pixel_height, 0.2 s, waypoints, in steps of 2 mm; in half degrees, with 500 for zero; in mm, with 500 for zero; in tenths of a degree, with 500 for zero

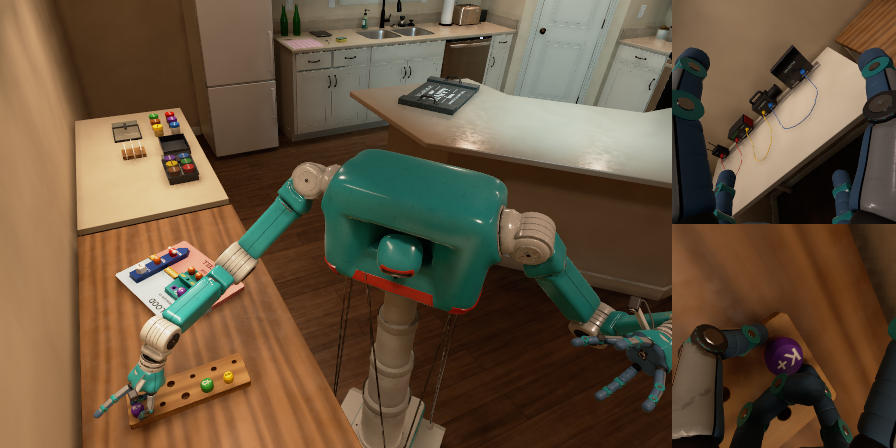R -455 1003 642, -34 89 -31, -66 2 75, 37, tips 0 -25 123, 94 0 110, 0 25 123, 17 0 79. L 502 651 501, -91 14 -38, -38 3 92, 126, tips 0 73 123, 73 0 123, 0 -73 123, -73 0 123. Base. Camera 1904, 2 57 82, 100 -3 0

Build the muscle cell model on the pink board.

R138407449500500501499t500499500i500500500m500500500r500500501 L609371627 B500500500
